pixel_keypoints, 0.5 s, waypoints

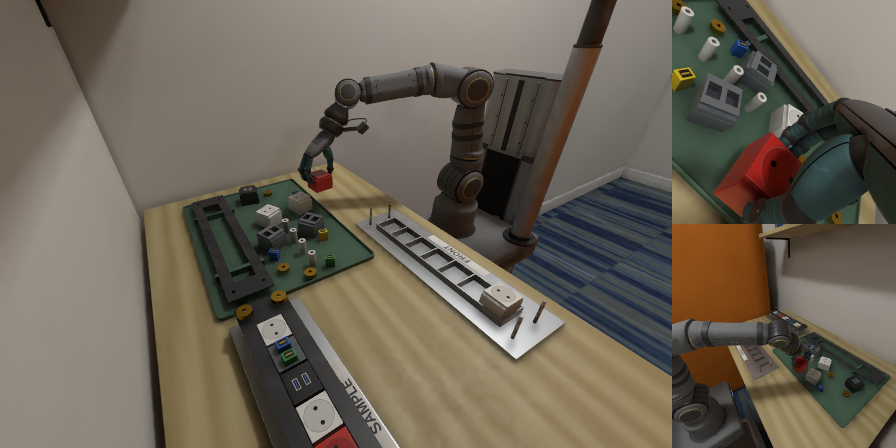R -45 -125 819, 4 84 55, -83 33 -45, 46, tips 13 7 105, 18 66 105, 4 67 105. Base. Camera 453, -3 -83 -55

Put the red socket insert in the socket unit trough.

R549391311555463326537473331t503526495i499484497m500491498 B500500500
